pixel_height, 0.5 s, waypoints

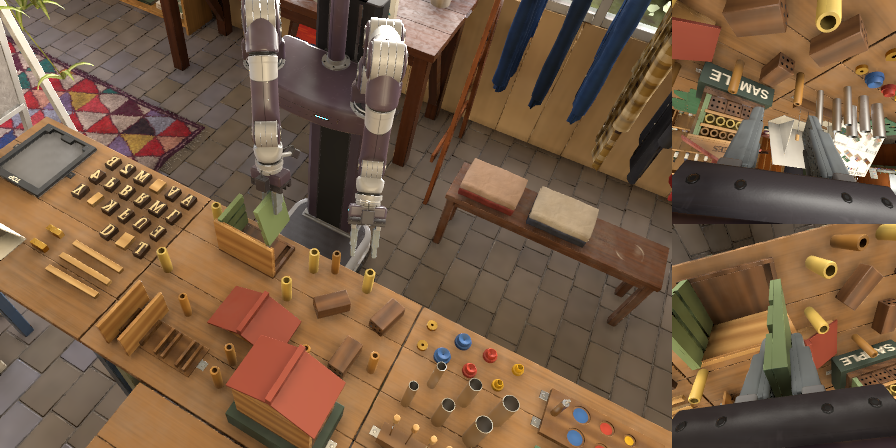R -100 1107 888, 6 97 -24, 85 -18 -50, 18. L 141 1126 765, -5 71 -70, 100 0 -6, 44. Base. Camera 1352, 5 80 60, 100 -6 0

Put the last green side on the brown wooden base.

R276209242505499510491 L362251226
